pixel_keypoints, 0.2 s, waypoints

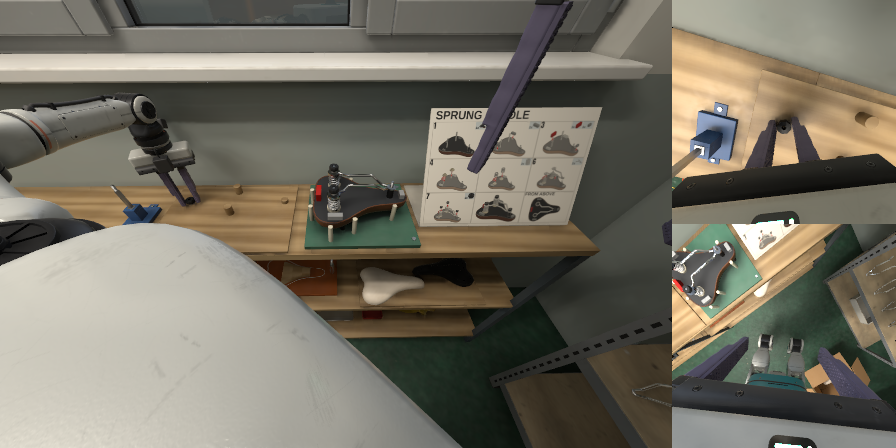R 194 -32 187, 0 69 73, 75 48 -46, 128. L -444 -75 680, 0 69 72, 90 -31 30, 29. Base. Camera 466, 0 -69 -73

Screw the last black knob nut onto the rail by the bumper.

L333410500358461494350463506
